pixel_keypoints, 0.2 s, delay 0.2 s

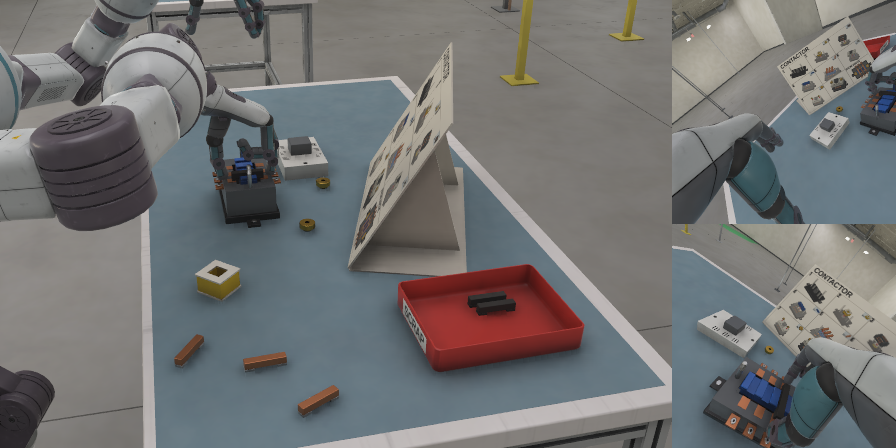R -163 -103 1396, 1 87 49, 98 -12 19, 42, tips 21 15 153, 21 101 155, 9 54 93. L -245 -423 1657, 0 87 49, -99 -7 13, 119, tips 21 14 152, 30 -130 154, 6 -130 154. Base. Camera 676, 0 -87 -49

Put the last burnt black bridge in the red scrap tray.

R406322500396417501424412499t500508500i500492500m500500500 L382131500 B500500500
